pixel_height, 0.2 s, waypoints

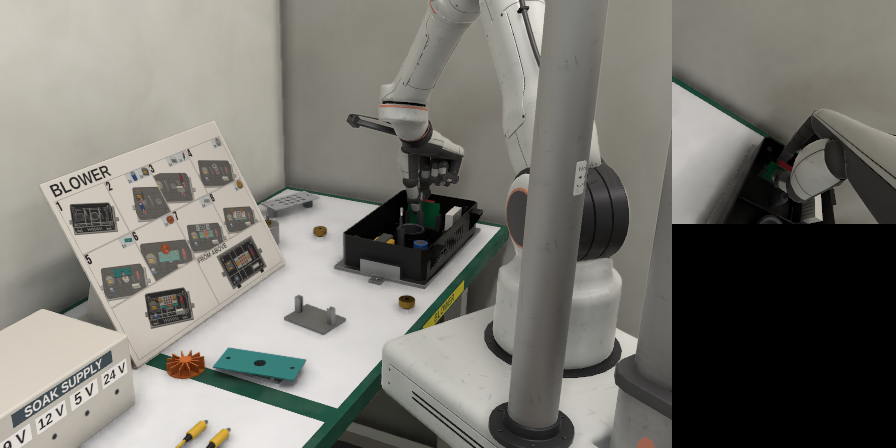R 176 569 1551, 2 99 10, 51 -10 86, 1, tips 22 50 176, 23 81 178, 9 64 89, -15 61 80, -31 59 72. Camera 632, 0 37 93, 100 0 0

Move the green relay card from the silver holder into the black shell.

R419200064500500500502t500498500i500500500m500499500r500500500l501500500
